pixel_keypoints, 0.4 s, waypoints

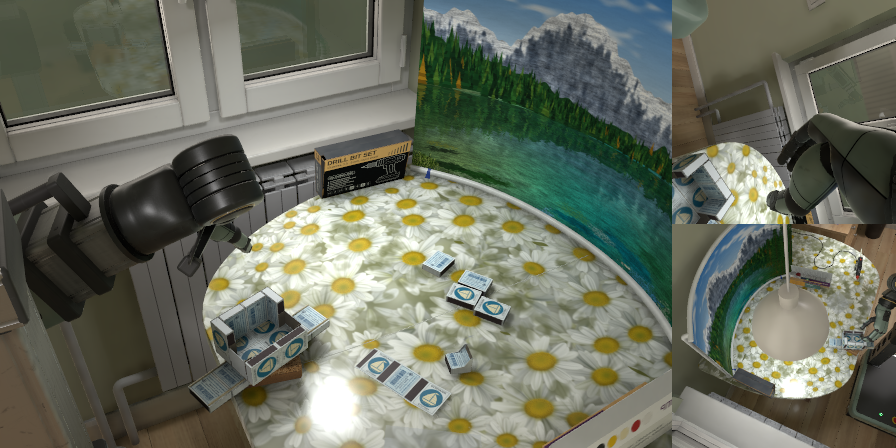R -140 18 821, 34 43 84, -79 -36 50, 35, tips 15 22 125, 21 72 126, 4 71 126, -13 72 122. Camera 1492, -1 -80 -60

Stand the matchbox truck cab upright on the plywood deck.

done
